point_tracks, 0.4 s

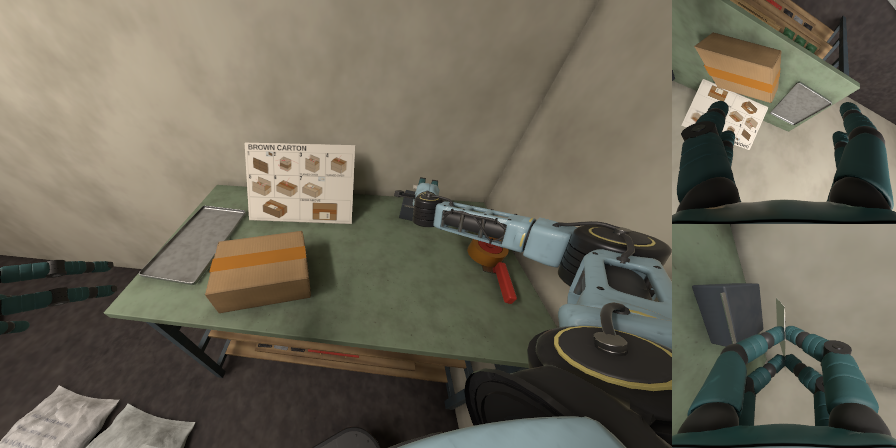R 299 -114 767, 32 -37 87, 11 -90 -42, 0, tips 18 -5 130, 19 7 131, -19 7 131, -19 -5 131. L -399 104 328, 7 23 97, -92 38 -2, 112, tips 19 66 131, 19 -66 131, -19 -66 131, -19 66 131. Base. Head -23 43. Camera 633, 0 -73 -68
0: (425.2, 198.8, 0.662)
1: (423.3, 191.8, 0.771)
2: (424.9, 186.1, 0.763)
3: (0.018, -0.005, 0.130)
4: (0.019, 0.007, 0.131)
5: (-0.019, 0.007, 0.131)
6: (-0.019, -0.005, 0.131)
10: (-104.0, 305.3, 0.212)
11: (13.8, 313.3, 0.327)
12: (101.0, 277.6, 0.330)
13: (0.019, 0.066, 0.131)
14: (0.019, -0.066, 0.131)
15: (-0.019, -0.066, 0.131)
16: (-0.019, 0.066, 0.131)
base: (0.000, 0.000, 0.000)
head: (-0.409, 0.749)

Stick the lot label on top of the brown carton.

0: (432.3, 181.0, 0.597)
1: (428.2, 179.5, 0.710)
2: (430.0, 173.0, 0.703)
3: (0.018, 0.002, 0.127)
4: (0.019, -0.005, 0.125)
5: (-0.019, -0.008, 0.125)
6: (-0.019, 0.008, 0.125)
10: (-106.2, 306.5, 0.211)
11: (12.7, 314.0, 0.326)
12: (100.3, 278.2, 0.329)
13: (0.018, 0.066, 0.131)
